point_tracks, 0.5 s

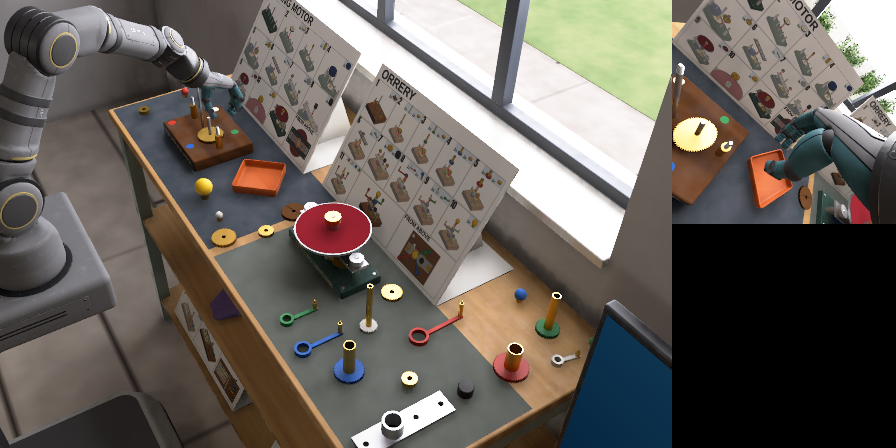R -244 -241 1611, 0 74 67, 88 -32 35, 28, tips 13 19 104, 20 59 105, 5 59 105. Base. Camera 1043, 0 -75 -66
0: (215.8, 61.4, 1.531)
1: (211.3, 113.8, 1.603)
2: (232.0, 108.0, 1.620)
3: (0.013, 0.019, 0.104)
4: (0.020, 0.059, 0.105)
5: (0.005, 0.059, 0.105)
base: (0.000, 0.000, 0.000)

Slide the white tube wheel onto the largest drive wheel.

0: (246.6, 82.2, 1.428)
1: (240.6, 136.6, 1.502)
2: (262.2, 131.7, 1.514)
3: (0.013, 0.020, 0.105)
5: (0.005, 0.059, 0.106)
base: (0.000, 0.000, 0.001)
